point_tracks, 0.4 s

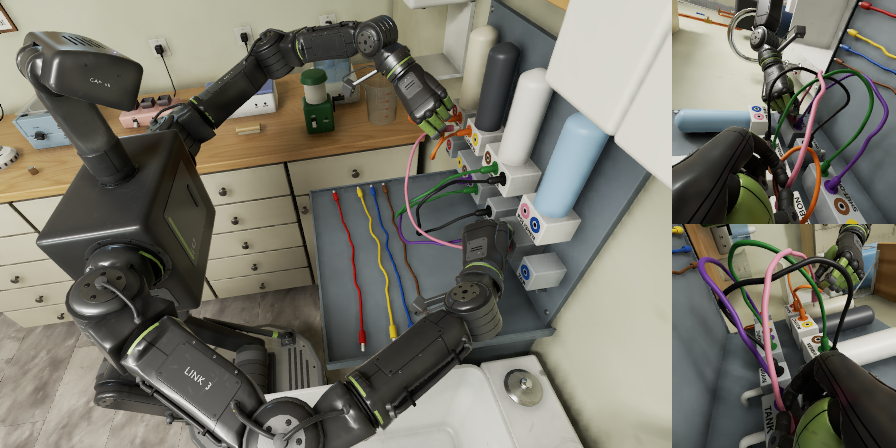R 299 41 682, 70 7 71, -16 -95 25, 0, tips 18 35 104, 20 51 106, 7 45 63, -11 43 55, -22 42 50. L 212 -188 740, 68 44 58, -12 -72 69, 0, tips 18 -35 107, 20 -51 109, 7 -46 63, -11 -43 55, -22 -42 51. Base. Camera 676, -9 -69 -72
0: (466.1, 242.4, 0.596)
1: (495.5, 249.8, 0.679)
2: (492.6, 239.5, 0.684)
3: (0.018, 0.035, 0.104)
4: (0.020, 0.051, 0.106)
5: (0.007, 0.045, 0.063)
6: (-0.011, 0.043, 0.055)
7: (-0.022, 0.042, 0.050)
10: (405.5, 92.9, 0.671)
11: (437.4, 128.4, 0.747)
12: (440.5, 133.7, 0.734)
13: (0.018, -0.035, 0.107)
14: (0.020, -0.051, 0.109)
15: (0.007, -0.046, 0.063)
16: (-0.011, -0.043, 0.055)
17: (-0.022, -0.042, 0.051)
base: (0.000, 0.000, 0.000)

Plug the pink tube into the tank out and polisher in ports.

0: (464.2, 242.8, 0.596)
1: (494.7, 250.5, 0.678)
2: (491.9, 239.9, 0.683)
3: (0.020, 0.055, 0.094)
4: (0.024, 0.033, 0.095)
5: (0.007, 0.045, 0.062)
6: (-0.011, 0.044, 0.055)
7: (-0.022, 0.042, 0.051)
10: (409.2, 93.9, 0.674)
11: (440.3, 129.5, 0.751)
12: (443.4, 134.8, 0.737)
13: (0.018, -0.045, 0.101)
14: (0.022, -0.039, 0.100)
17: (-0.021, -0.042, 0.051)
base: (0.001, 0.000, 0.002)
